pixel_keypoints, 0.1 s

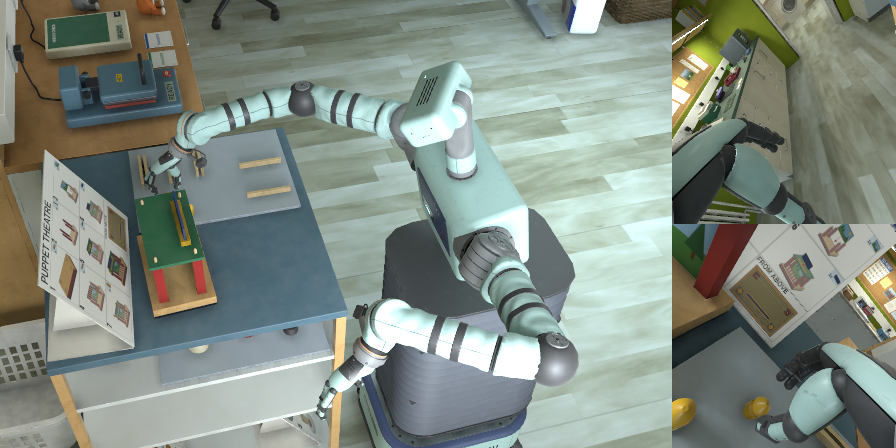R -449 -95 2095, -3 69 72, -96 17 -20, 42, tips 12 12 104, 18 66 105, 3 67 105. L 10 331 1512, -3 69 72, 76 -45 46, 81, tips 13 10 103, 18 -89 104, 3 -90 105. Base. Camera 1525, 3 -69 -72

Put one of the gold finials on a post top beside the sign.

R324398503341446503320452504t500505501i500495500m500495500 L506704500 B500500500
